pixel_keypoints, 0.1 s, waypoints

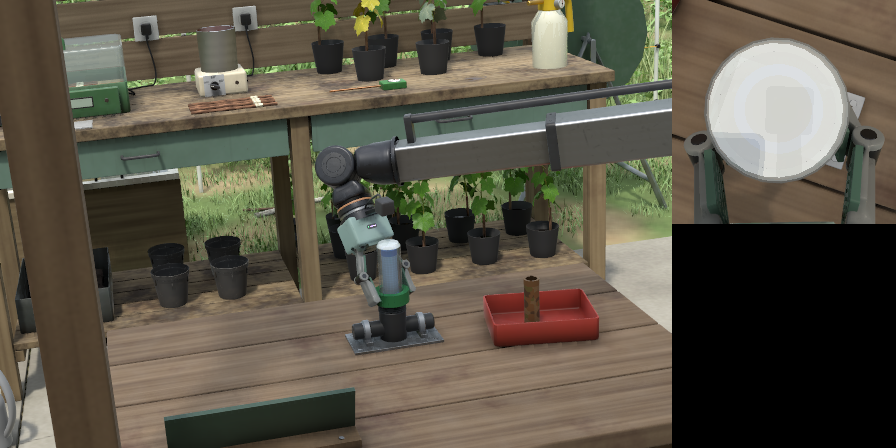R 89 112 1837, 37 90 -23, -85 22 -48, 57. Base. Camera 770, -7 -95 -31

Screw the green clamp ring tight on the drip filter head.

R558498504574603486534601515 B500500500
